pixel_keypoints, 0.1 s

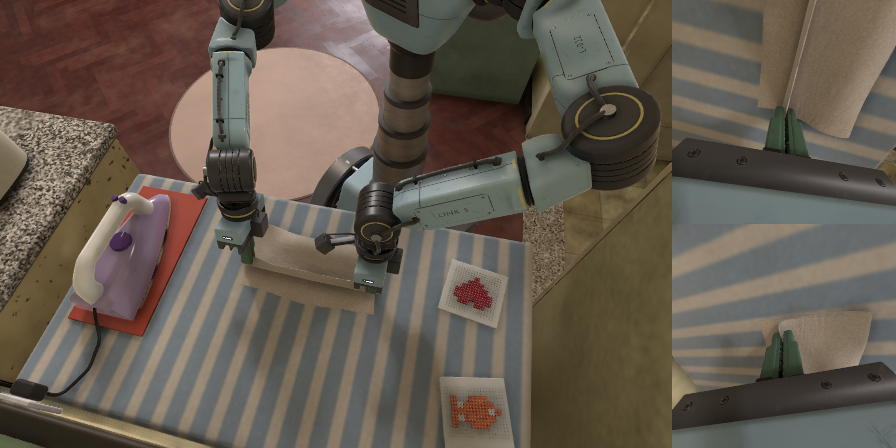R -172 63 831, -2 72 69, 24 -67 70, 2. L 66 113 788, 2 62 79, 25 -76 60, 2. Camera 775, -5 -51 -86

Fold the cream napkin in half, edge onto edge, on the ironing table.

R404478501410550503413541498 L538532500536582498533593502
